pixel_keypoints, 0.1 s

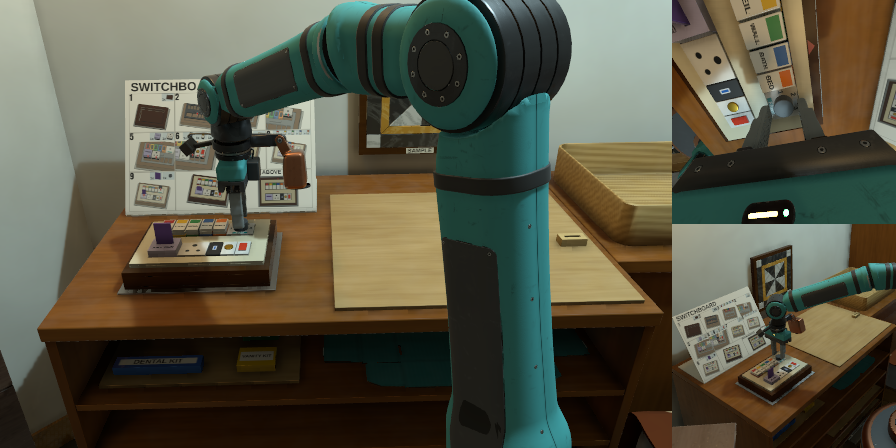R -181 -15 1044, 1 89 46, -3 -46 89, 37. Camera 1318, -1 -89 -46

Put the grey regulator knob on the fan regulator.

R391358470
